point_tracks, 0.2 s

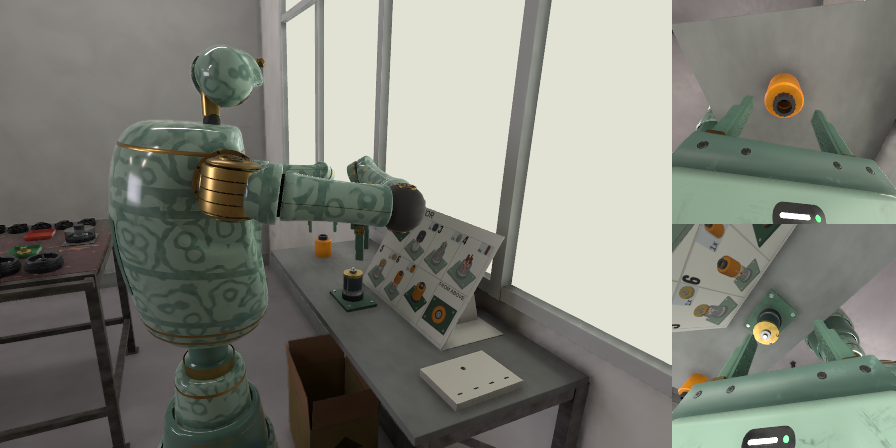R 72 71 1085, 0 96 28, -22 27 -94, 80. L -51 18 1521, -1 96 27, 100 -1 8, 82. Base. Camera 1404, 1 -96 -28
0: (362.2, 206.0, 1.052)
1: (364.2, 243.2, 1.132)
2: (358.3, 255.4, 1.038)
10: (321.5, 196.7, 1.489)
11: (335.0, 227.5, 1.525)
12: (308.2, 227.9, 1.517)
base: (0.000, 0.000, 0.000)

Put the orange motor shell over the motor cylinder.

0: (373.3, 208.6, 0.999)
1: (374.4, 247.6, 1.078)
2: (369.2, 260.7, 0.984)
10: (321.6, 196.7, 1.488)
11: (335.0, 227.4, 1.524)
12: (308.2, 227.8, 1.517)
